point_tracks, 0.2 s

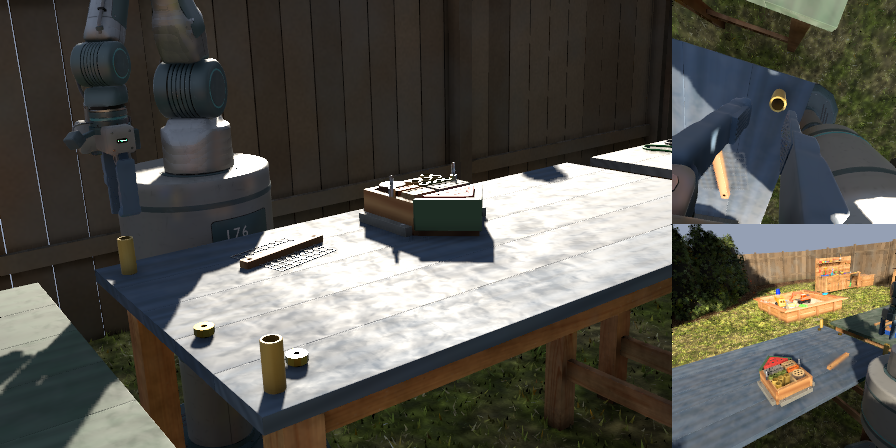R -382 -31 1309, 6 96 27, -55 -20 81, 40. Base. Camera 1191, -5 -96 -28
0: (110.8, 138.6, 1.276)
1: (125.6, 208.6, 1.285)
2: (115.1, 202.5, 1.334)
base: (0.000, 0.000, 0.000)

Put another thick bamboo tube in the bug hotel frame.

0: (108.4, 145.8, 1.280)
1: (122.8, 215.6, 1.288)
2: (112.3, 209.2, 1.337)
